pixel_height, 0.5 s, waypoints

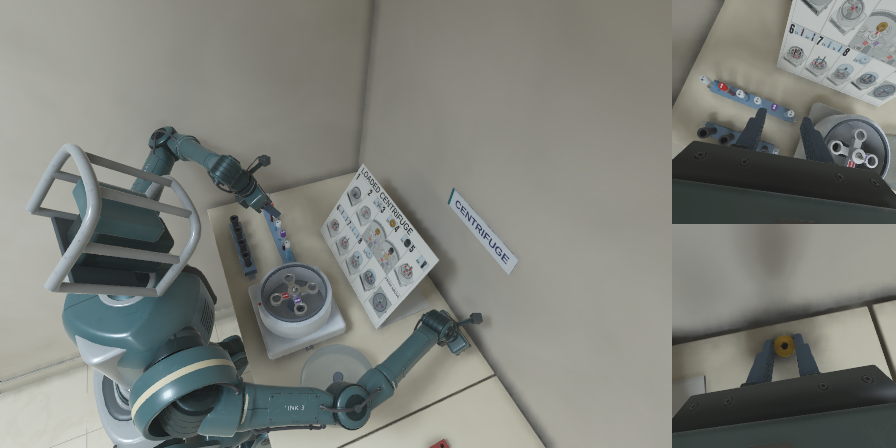R 393 1034 496, 55 80 24, 40 0 -92, 28. L -160 799 774, 42 87 26, 54 -1 -84, 48. Base. Camera 1050, 2 75 67, 100 -3 0

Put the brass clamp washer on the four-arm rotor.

R458332040500499500472 L270206251 B500500500
